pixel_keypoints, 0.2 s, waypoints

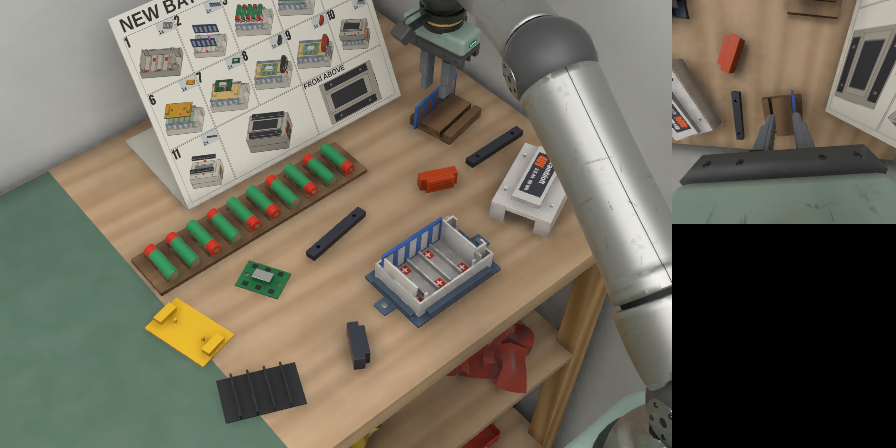R 156 -218 1481, 1 67 75, -76 -48 44, 24. Base. Camera 1065, 0 -66 -75

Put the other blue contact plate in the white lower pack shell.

R607183516612286516589268515
